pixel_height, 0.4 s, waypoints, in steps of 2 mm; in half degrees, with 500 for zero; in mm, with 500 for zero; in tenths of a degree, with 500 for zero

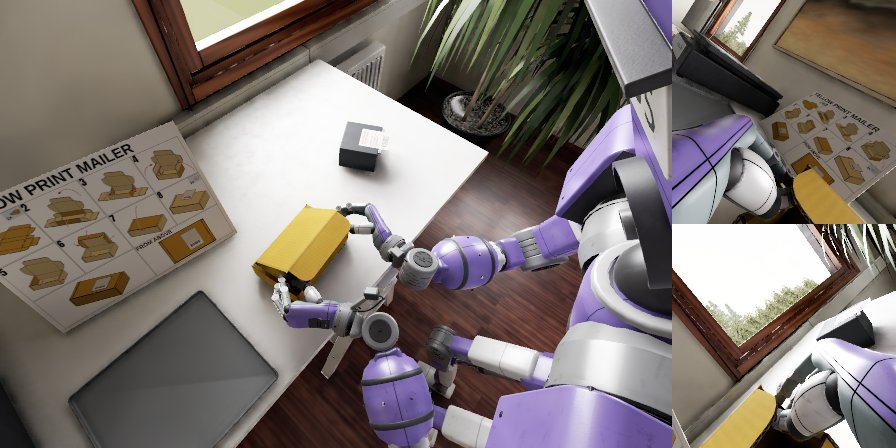R 17 633 405, -95 24 19, 16 -14 98, 3, tips 17 40 125, 23 59 126, 4 56 126, -12 60 120. L -92 631 248, -53 24 81, 85 15 51, 0, tips 15 -38 124, 20 -53 126, 4 -51 125, -12 -45 121. Base. Camera 1464, 2 85 52, 100 -3 0

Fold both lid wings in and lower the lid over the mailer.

R334218414500499499526t499485500i499514499m500515499r500516501 L284278414499502499501t501478491i499520491m501505498r500500499 B500500500
